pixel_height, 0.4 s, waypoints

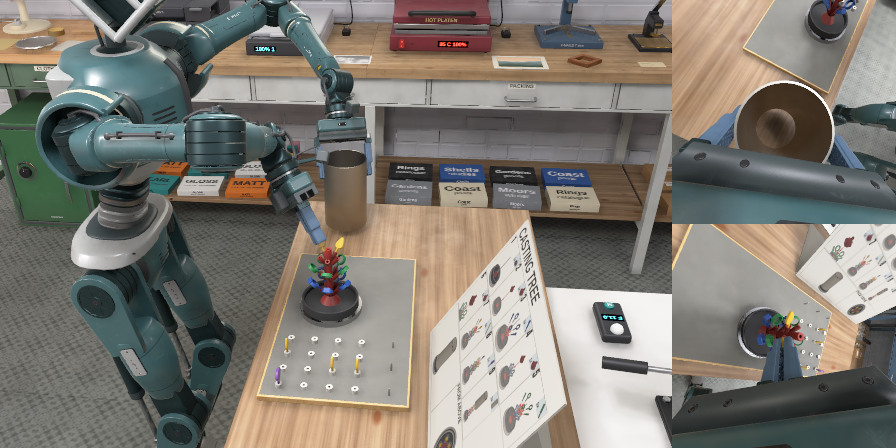R -51 705 1113, 46 78 -43, 37 -61 -70, 3. L 4 718 1412, 7 83 -56, -99 0 -14, 99. Base. Camera 866, -1 52 85, 100 2 0

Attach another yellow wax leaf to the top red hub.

R317236160500500500515 L344170151500500500487 B500500500
